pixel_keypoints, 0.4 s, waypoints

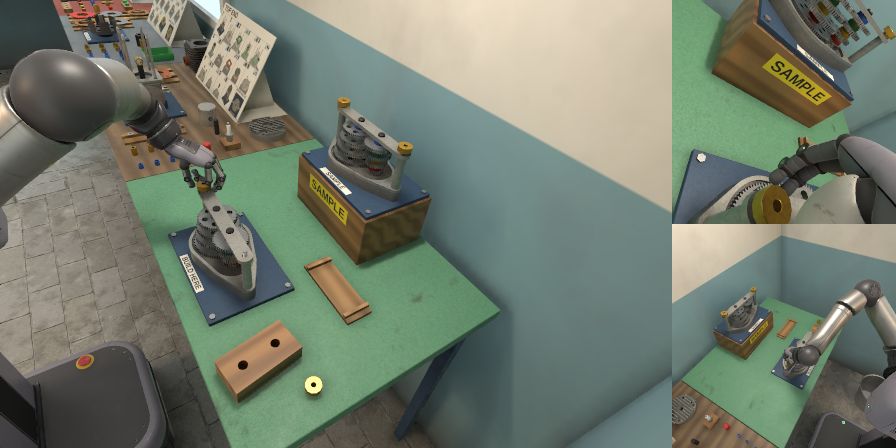R -279 -84 798, -10 74 66, 99 9 6, 35, tips 13 15 105, 20 63 105, 6 63 105, -8 34 55. Base. Camera 636, 10 -74 -67

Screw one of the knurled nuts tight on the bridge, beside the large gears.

R360363500359438500377441499t500505500i500491500m499491500r500500500 B500500500
